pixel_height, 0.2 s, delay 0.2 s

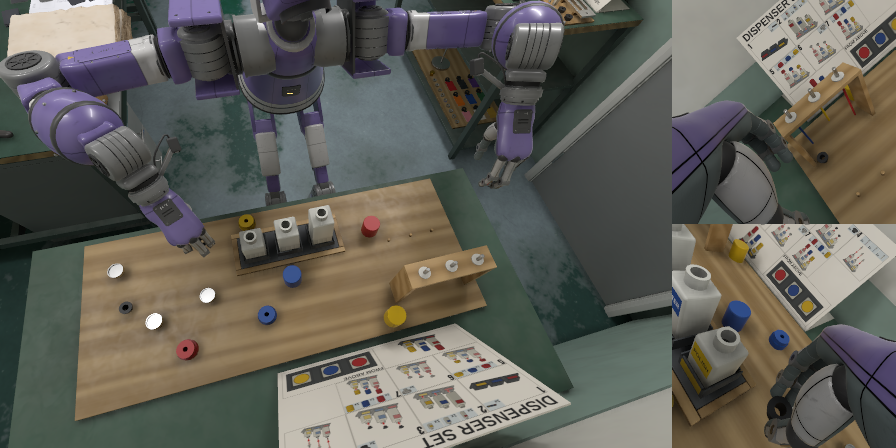R -241 643 257, 0 100 0, 66 0 -75, 20, tips 15 29 124, 24 64 126, 6 65 125, -10 41 60. L 342 527 385, 0 100 0, -9 -1 100, 50, tips 15 -14 124, 24 -79 125, 7 -79 126, -10 -40 66. Base. Camera 766, 6 90 42, 100 -7 0

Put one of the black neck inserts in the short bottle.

R239229143500494500485t500505499i500499500m500498499r500500500 L483167239t500500500i500500500m500500500r500499499
